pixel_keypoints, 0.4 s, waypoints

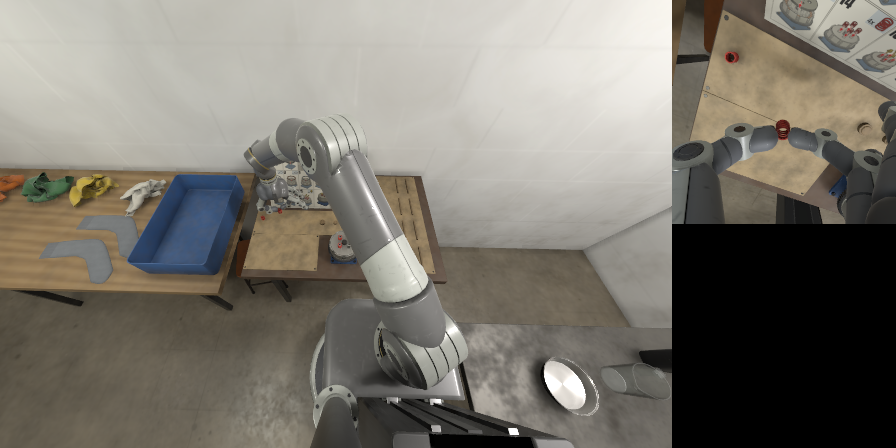R -237 -62 940, -1 54 84, 93 -30 20, 9, tips 0 -18 158, 30 106 170, 0 14 161, -30 106 170. Camera 874, 0 -55 -84

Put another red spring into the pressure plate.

R461458439464489446467486444t500503498i500495503m500495497r500494504
